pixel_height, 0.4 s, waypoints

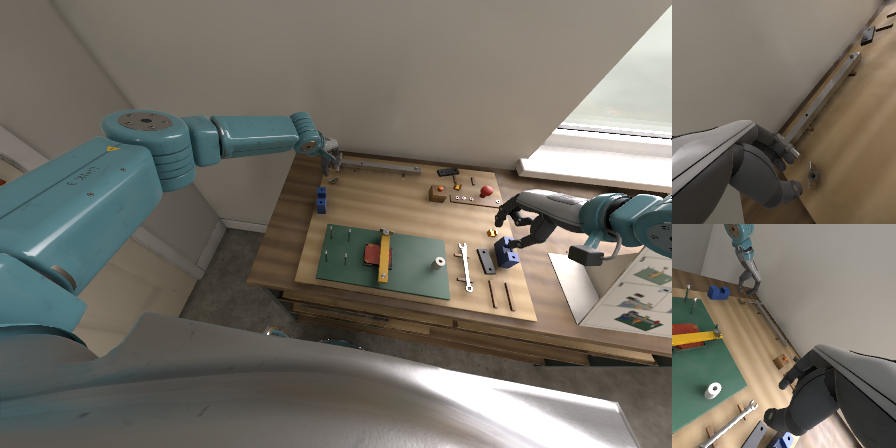R 344 389 227, 0 100 0, -18 0 98, 19, tips 15 23 124, 15 71 126, 7 43 74. L -23 514 536, 0 100 0, -37 0 -93, 24, tips 15 -27 124, 24 -66 125, 6 -66 125. Base. Camera 588, 0 85 53, 100 0 0

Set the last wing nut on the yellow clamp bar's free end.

R506231199500500500499t500500500i500501500m500500500 L332174051501463500501t500500500i499500500m500500500
